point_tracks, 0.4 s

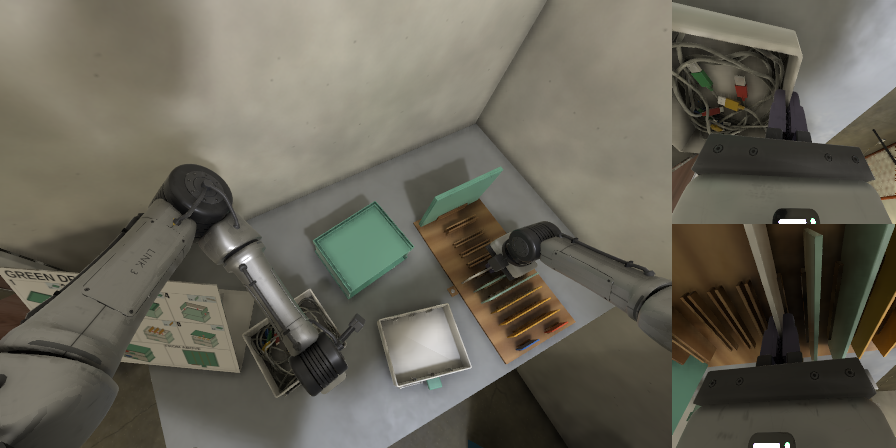R 415 107 798, -1 41 91, 44 82 -36, 3. L -28 295 656, 1 41 91, 57 75 -34, 3. Base. Head 17 66. Camera 816, 0 -41 -91
0: (520.2, 249.0, 0.688)
1: (491.8, 260.4, 0.802)
2: (497.4, 268.1, 0.794)
10: (319.1, 361.6, 0.546)
11: (325.0, 366.1, 0.652)
12: (319.1, 356.6, 0.659)
base: (0.000, 0.000, 0.000)
head: (0.302, 1.149)

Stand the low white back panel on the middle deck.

0: (530.0, 241.4, 0.621)
1: (497.8, 255.6, 0.734)
2: (503.3, 262.9, 0.727)
10: (319.4, 361.7, 0.545)
11: (324.8, 365.5, 0.652)
12: (319.5, 357.0, 0.658)
base: (0.000, 0.000, 0.001)
